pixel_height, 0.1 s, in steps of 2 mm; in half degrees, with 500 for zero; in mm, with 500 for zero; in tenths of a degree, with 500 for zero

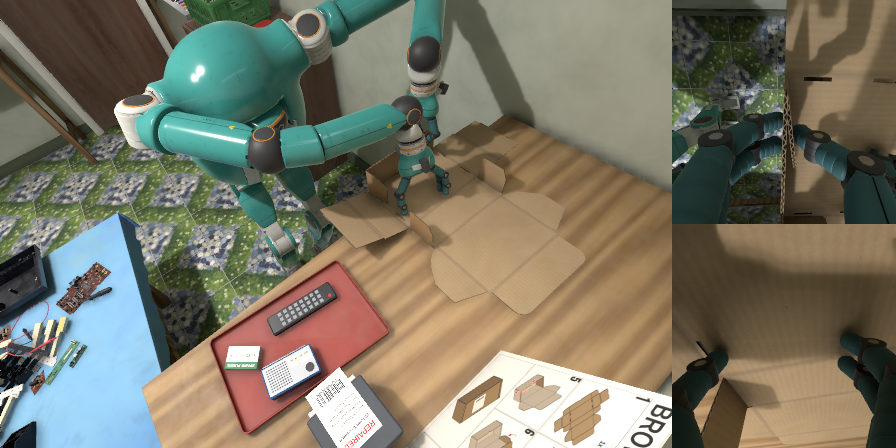R 120 682 533, 18 95 -26, 88 -4 47, 100, tips 0 -60 145, 12 58 147, -12 57 146. L 139 642 710, 3 100 -4, 57 -5 -82, 5, tips 0 14 144, 12 -6 146, -12 -8 142. Base. Camera 1523, -13 81 57, 99 16 0

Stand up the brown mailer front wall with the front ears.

R423198419500501500496t500504501i500502500m500500500 L421139440500500500495t500481491i500523488m500508497 B500500500
